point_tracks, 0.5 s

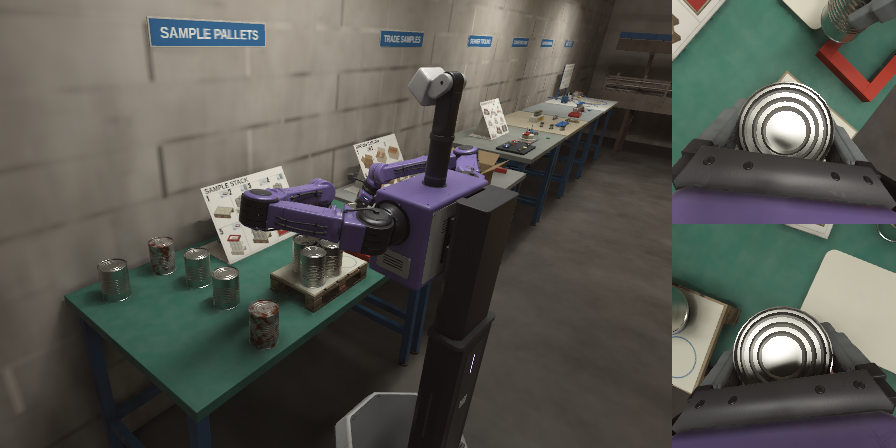R 63 -36 1733, -52 75 41, 11 -41 90, 90. L -46 22 1553, 1 61 80, 99 12 -10, 90. Base. Camera 847, 6 -90 -42
0: (367.0, 190.6, 1.684)
1: (349.6, 219.6, 1.683)
2: (351.8, 208.8, 1.782)
10: (321.0, 208.1, 1.458)
11: (337.2, 231.0, 1.548)
12: (307.3, 227.4, 1.559)
base: (0.000, 0.000, 0.000)

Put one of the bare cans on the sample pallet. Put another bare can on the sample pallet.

0: (367.4, 190.1, 1.681)
1: (350.1, 218.6, 1.685)
2: (352.0, 208.8, 1.775)
10: (320.1, 213.9, 1.449)
11: (335.1, 236.6, 1.539)
12: (307.8, 233.3, 1.549)
